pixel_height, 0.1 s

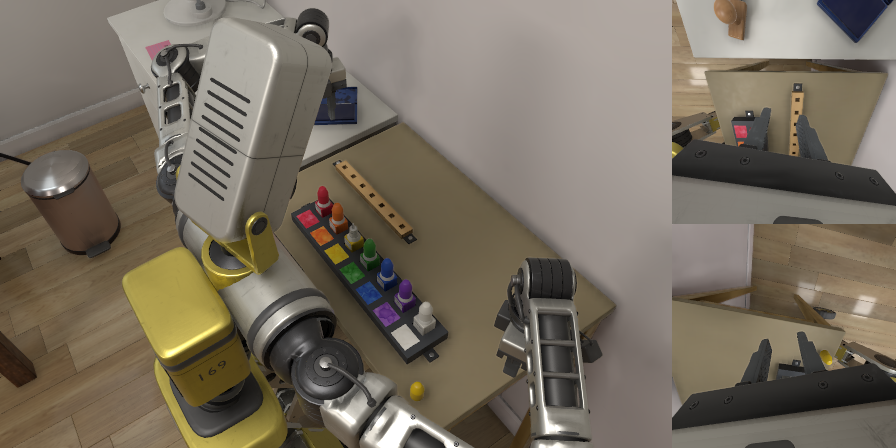R 234 831 416, 0 100 0, -55 0 -83, 37. L -81 792 985, 0 100 0, 94 0 34, 37. Base. Camera 962, -5 76 65, 100 6 0

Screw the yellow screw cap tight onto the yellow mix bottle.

L320115170500500500500 B495500500
